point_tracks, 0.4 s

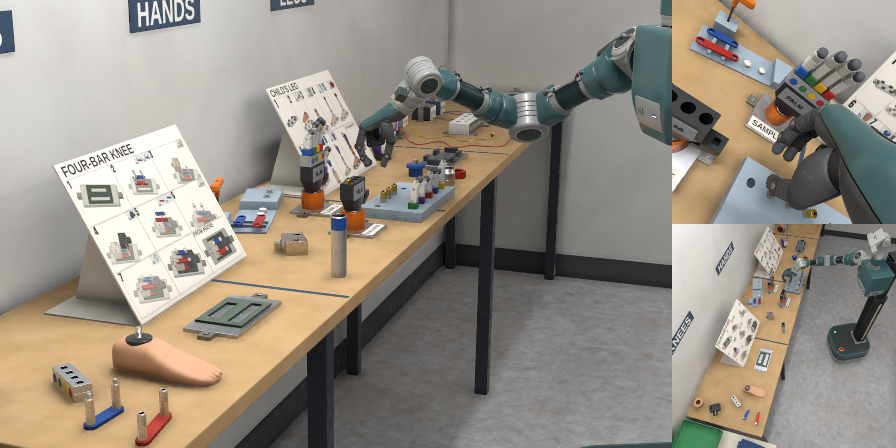R 91 -145 2407, 0 96 27, -93 -10 35, 22, tips 15 28 124, 24 65 125, 6 65 126, -10 40 64, -21 39 58. Base. Camera 1408, 0 -96 -26
0: (375.3, 107.6, 2.375)
1: (383.4, 160.5, 2.400)
2: (366.0, 159.0, 2.414)
3: (0.015, 0.028, 0.124)
4: (0.024, 0.065, 0.125)
5: (0.006, 0.065, 0.126)
6: (-0.010, 0.040, 0.064)
7: (-0.021, 0.039, 0.058)
base: (0.000, 0.000, 0.000)

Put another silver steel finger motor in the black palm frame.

0: (383.3, 123.5, 2.433)
1: (391.6, 174.9, 2.457)
2: (374.6, 173.5, 2.472)
4: (0.024, 0.066, 0.125)
5: (0.006, 0.066, 0.126)
6: (-0.010, 0.040, 0.066)
7: (-0.021, 0.039, 0.059)
